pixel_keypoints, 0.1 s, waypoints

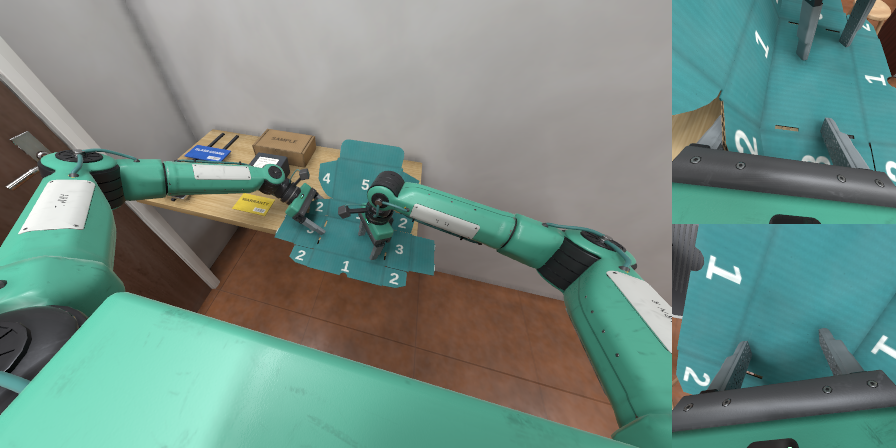R 94 59 687, -10 65 75, -31 -74 60, 79. L -33 -16 744, 77 55 32, -29 75 -60, 90. Base. Head 15 51. Camera 586, 0 -63 -78

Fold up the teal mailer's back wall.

R539489507537551504523509510 L458465504483513513493482495 B500500500
